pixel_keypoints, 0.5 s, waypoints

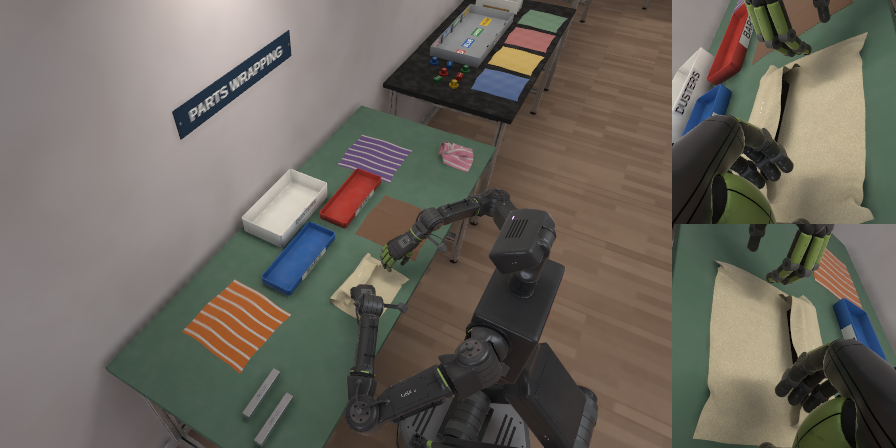R 215 148 1719, -11 62 77, -88 30 -37, 42, tips 15 18 124, 21 75 125, 4 75 125, -13 76 122, -28 77 109. L 96 278 1598, -11 62 77, -3 78 -63, 42, tips 15 -19 125, 21 -75 125, 5 -75 125, -13 -75 122, -27 -78 109. Base. Camera 1407, -1 -69 -73

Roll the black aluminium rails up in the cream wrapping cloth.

R568545497570566500560588489t500500500i501501501m500500500l500500500 L542600510534643505545620507t500500500i500499500l500500500 B500500500
